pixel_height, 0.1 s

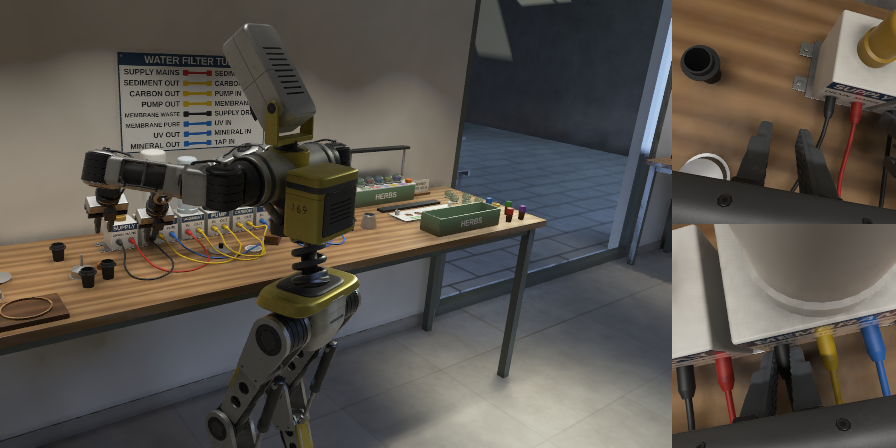R -565 687 1830, -30 87 40, 81 0 59, 13. L -663 617 1692, -29 87 39, 81 0 59, 24. Base. Camera 727, 2 31 95, 100 -7 0

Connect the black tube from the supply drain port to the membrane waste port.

R149232045504502502487 L103227110500500500500 B500500500
